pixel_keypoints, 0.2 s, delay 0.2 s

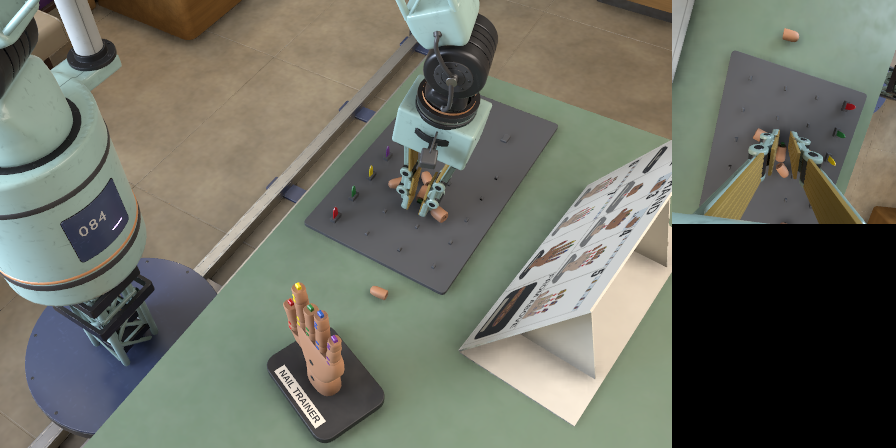R 142 -44 1222, -7 53 85, -89 -41 19, 20. Base. Camera 968, -5 -63 -78

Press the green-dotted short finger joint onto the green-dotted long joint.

R593399503591469502570455502 B500500500
